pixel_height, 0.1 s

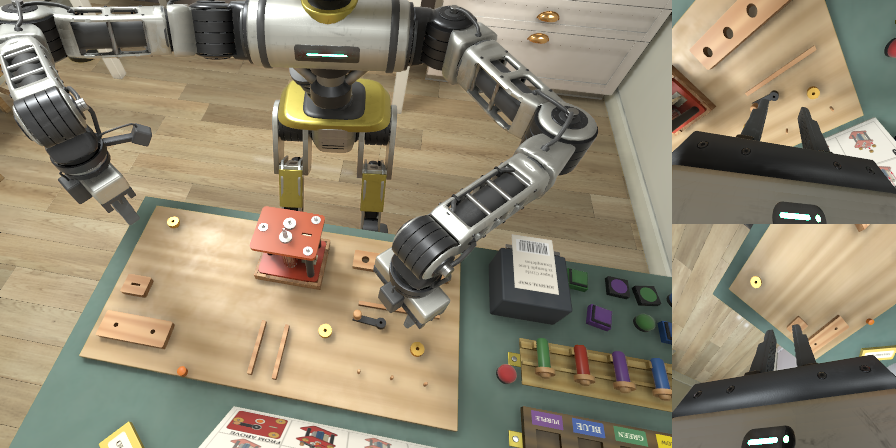R -357 557 381, 0 100 0, 72 0 -69, 24. L 105 629 235, 0 100 1, 55 1 -83, 42. Base. Camera 742, 0 84 54, 100 0 0

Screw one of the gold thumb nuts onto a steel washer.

R125210184 L415329094499481499507 B500500500
